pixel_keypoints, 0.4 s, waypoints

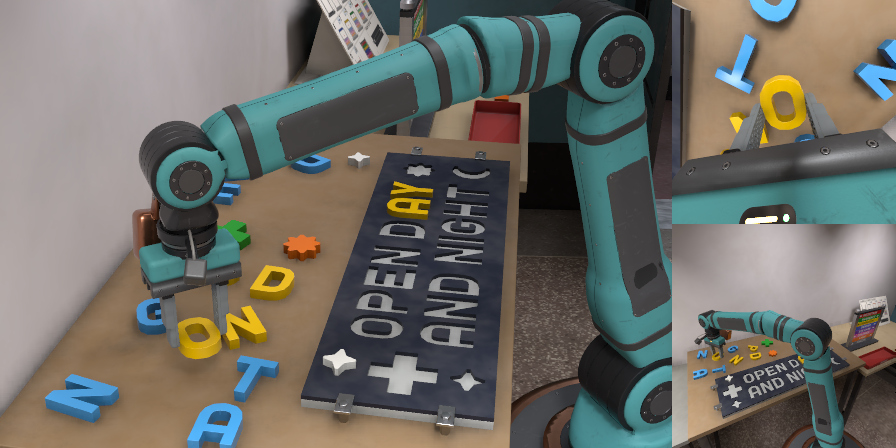R -173 131 1143, 1 88 47, -89 22 -39, 51. Base. Camera 718, 0 -88 -47

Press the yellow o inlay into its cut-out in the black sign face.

R450495526468603530438635518
